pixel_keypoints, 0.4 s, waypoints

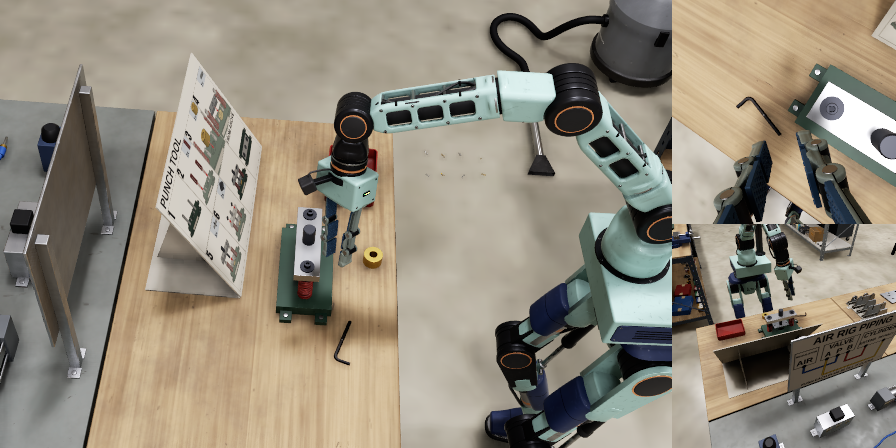R 3 48 1662, -10 80 59, -71 -47 52, 28. Base. Camera 2410, 8 -63 -77

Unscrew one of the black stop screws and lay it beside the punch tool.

R480470497482546510468521509
